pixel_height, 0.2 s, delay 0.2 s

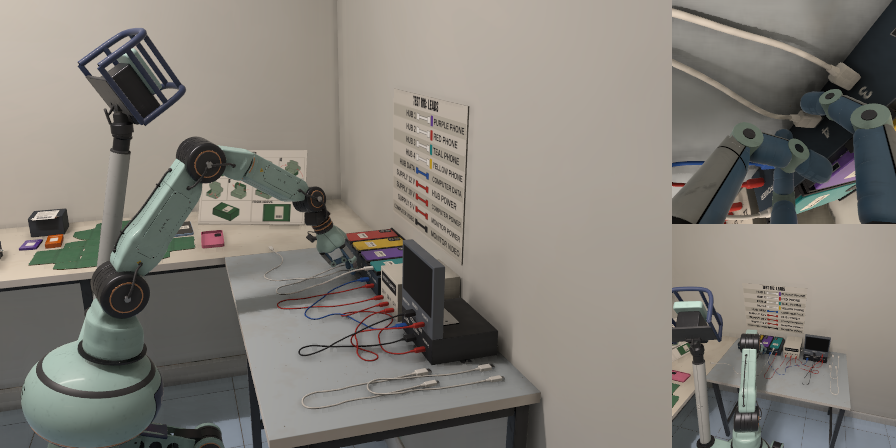R 16 682 1712, 41 91 11, 88 -42 24, 36, tips 0 28 102, 22 12 146, -22 12 146. Base. Camera 710, -1 30 95, 100 2 0

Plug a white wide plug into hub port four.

R345269029499501501497t500500500i496498501m504498501 B500500500
